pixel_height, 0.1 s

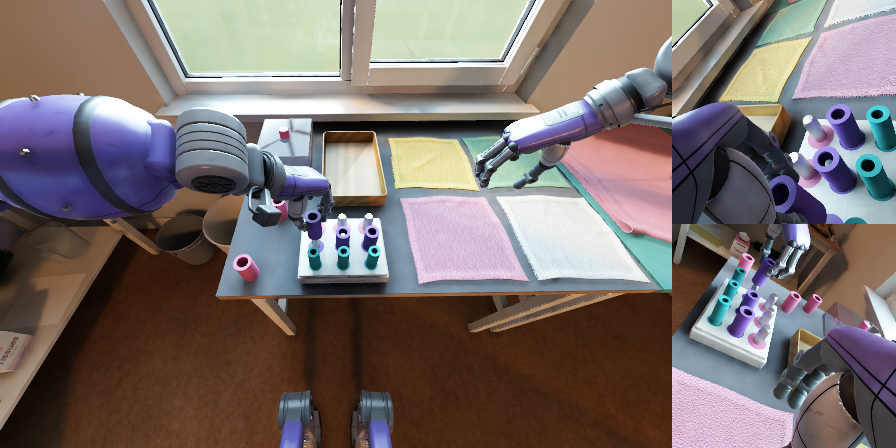R 310 295 305, 0 100 0, -98 0 20, 46, tips 15 17 125, 23 77 126, 6 77 125, -10 40 66. L -44 350 255, 1 100 -3, -71 -2 -70, 23, tips 15 -27 124, 24 -65 126, 6 -65 125, -11 -42 56. Base. Head 0 55. Camera 493, 0 82 57, 100 0 0

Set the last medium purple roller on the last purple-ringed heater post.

R502179199500500500499t500500500m500499500r500500500 L312220141502500500485t500488497i499507498m500505498r500500500 B500500500 E499500
